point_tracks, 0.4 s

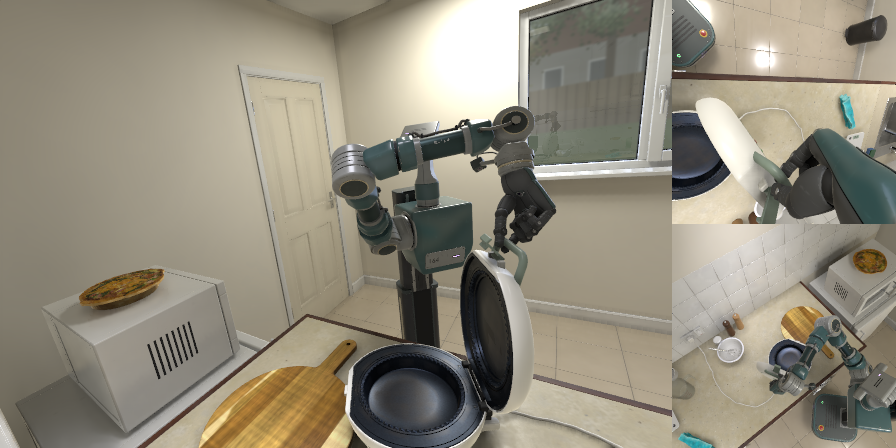R 312 37 573, -55 80 -25, 81 58 7, 0, tips 16 38 124, 17 53 126, 7 45 62, -10 42 56, -22 41 51. Camera 586, -14 -96 -25
0: (529.0, 192.8, 0.603)
1: (499.6, 239.9, 0.572)
2: (508.0, 246.1, 0.574)
3: (0.016, 0.038, 0.124)
4: (0.017, 0.053, 0.126)
5: (0.007, 0.045, 0.062)
6: (-0.010, 0.042, 0.056)
7: (-0.022, 0.041, 0.051)

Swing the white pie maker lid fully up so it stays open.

0: (531.0, 187.2, 0.607)
1: (501.8, 233.8, 0.576)
2: (510.2, 239.9, 0.578)
3: (0.016, 0.035, 0.123)
4: (0.017, 0.055, 0.125)
6: (-0.011, 0.042, 0.057)
7: (-0.021, 0.041, 0.052)
